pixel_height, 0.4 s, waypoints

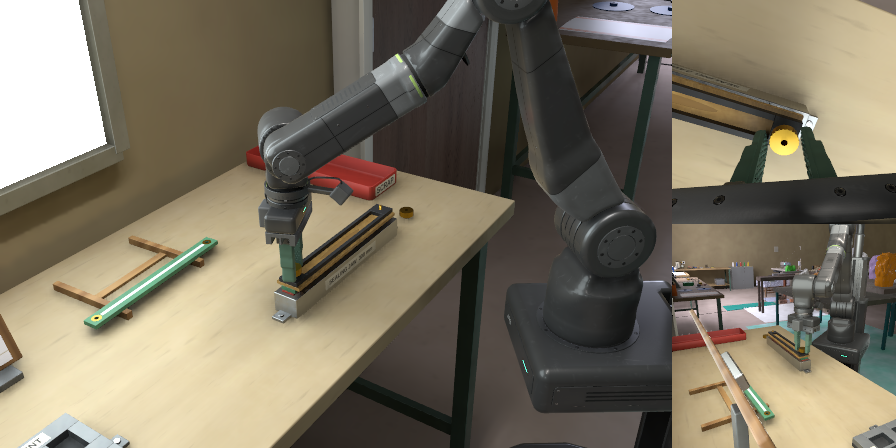R -87 625 976, 0 100 0, -20 0 -98, 34. Base. Camera 705, -1 49 87, 100 3 0

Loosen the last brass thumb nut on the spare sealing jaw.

R292266080500604500500 B500500500
